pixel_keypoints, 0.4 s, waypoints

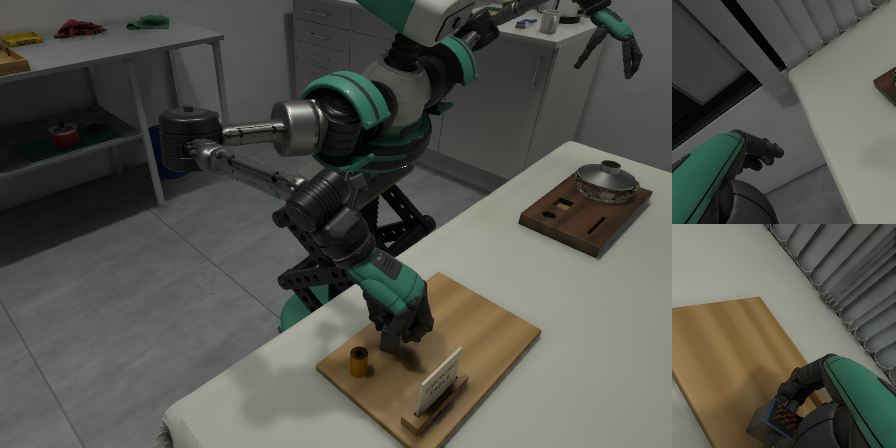R 81 144 676, 0 83 56, 94 19 -29, 23, tips 15 29 124, 23 67 125, 7 67 125, -10 41 57, -21 40 52. L 660 -383 1183, -1 82 57, -79 -36 50, 96, tips 15 12 123, 21 -106 124, 4 -106 125, -13 -107 122, -28 -104 102. Base. Camera 1448, 1 -82 -57

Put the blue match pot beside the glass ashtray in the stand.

R586492501568594498587601504t501519494i500490497m500490497r500502499l500501500 L781190500 B500500500
